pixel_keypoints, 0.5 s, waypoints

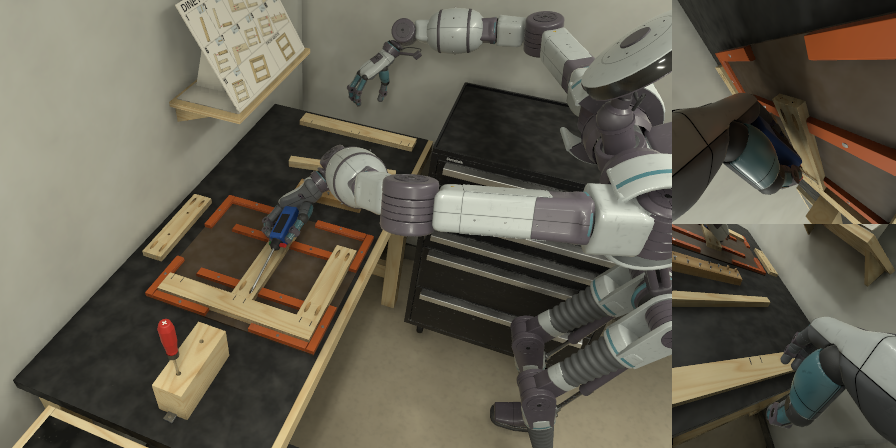R 116 -440 2071, -9 76 64, -91 20 -37, 69, tips 21 13 153, 30 103 154, 6 103 154. L -150 30 1592, -37 79 -49, 77 -4 -64, 34, tips 29 -31 153, 28 -87 155, 5 -83 153. Base. Camera 1154, 3 -75 -66

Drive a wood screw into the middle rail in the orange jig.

R535265499543310499521314499t500500500i500500500m500500500 L458472493445524496436525490t496465489i501524493m501509497 B500500500
